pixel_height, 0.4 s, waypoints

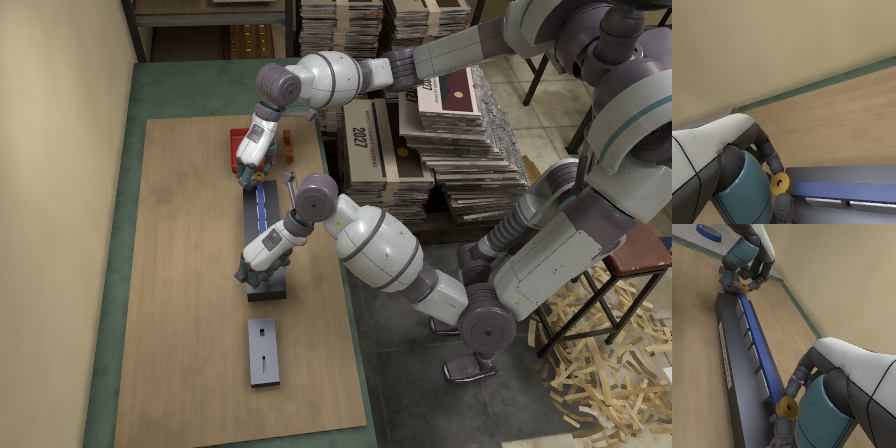R -138 1040 923, -1 100 1, -57 0 -82, 13, tips 24 34 133, 26 81 135, 9 55 93. L -96 1040 635, -1 100 2, 79 0 61, 13, tips 23 -34 134, 26 -80 135, 9 -54 93. Camera 1126, 5 80 60, 100 -6 0

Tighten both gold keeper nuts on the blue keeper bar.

R256178085498482500487t501513494i502487494m500499496 L265274086498483500487t502487493i503512494m500500496
